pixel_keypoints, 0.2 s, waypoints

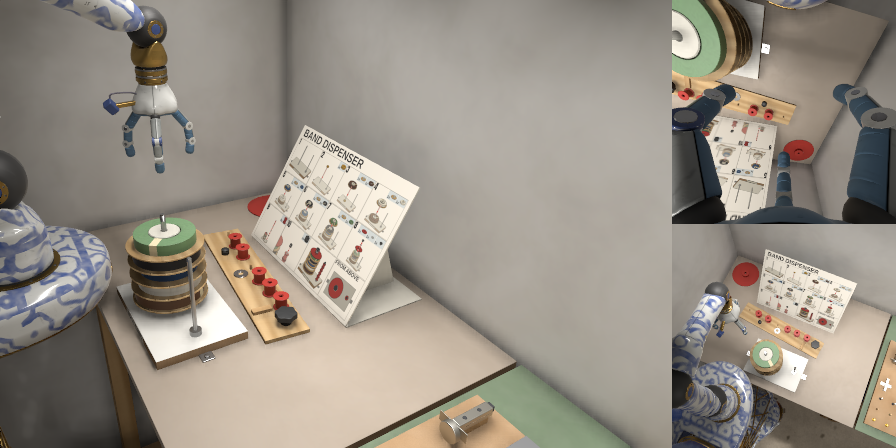R -363 -144 1168, -4 89 45, -26 -45 86, 119, tips 0 -67 147, 59 34 147, -59 34 147. Base. Camera 676, 4 -89 -46

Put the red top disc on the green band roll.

R333318529336417538342385523t500508500i491495500m510494500 B500500500
